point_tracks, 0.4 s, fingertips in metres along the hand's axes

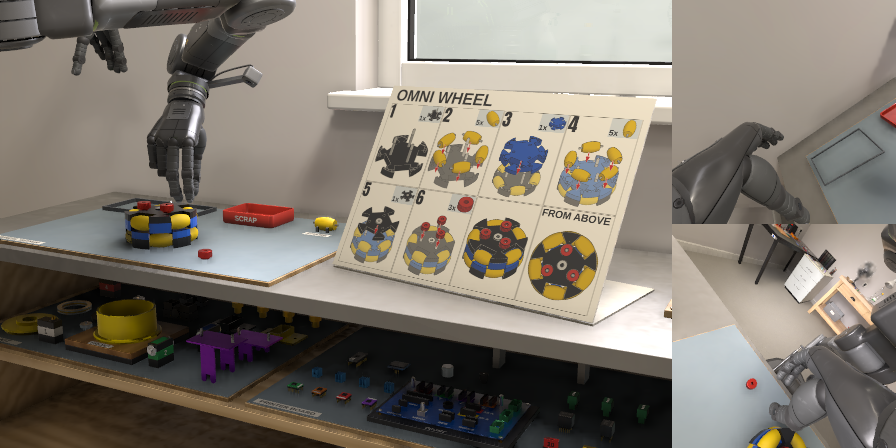R -228 -52 1365, 1 98 22, -14 22 -97, 33, tips 15 23 125, 24 71 125, 6 71 126, -10 40 66, -21 39 59. L -442 -292 1644, 1 98 22, -48 20 -86, 96, tips 15 12 123, 21 -106 124, 4 -106 125, -13 -107 122, -28 -104 102. Base. Camera 361, -1 -98 -22
0: (184.2, 111.5, 1.338)
1: (192.8, 186.1, 1.390)
2: (182.6, 192.4, 1.339)
3 thumb: (0.015, 0.023, 0.125)
4 index: (0.024, 0.071, 0.125)
5 middle: (0.006, 0.071, 0.126)
6 ring: (-0.010, 0.040, 0.066)
7 little: (-0.021, 0.039, 0.059)
10: (94.2, 0.1, 1.617)
11: (75.9, 67.9, 1.594)
12: (119.9, 65.0, 1.693)
13 thumb: (0.015, 0.012, 0.123)
14 index: (0.021, -0.106, 0.124)
15 middle: (0.004, -0.106, 0.125)
16 ring: (-0.013, -0.107, 0.122)
17 little: (-0.028, -0.104, 0.102)
base: (0.000, 0.000, 0.000)

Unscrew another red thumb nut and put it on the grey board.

0: (168.4, 110.0, 1.366)
1: (186.9, 184.0, 1.410)
2: (157.5, 188.3, 1.376)
3 thumb: (0.015, 0.022, 0.125)
5 middle: (0.006, 0.070, 0.125)
10: (94.2, 0.4, 1.617)
11: (75.8, 68.1, 1.594)
12: (119.9, 65.2, 1.693)
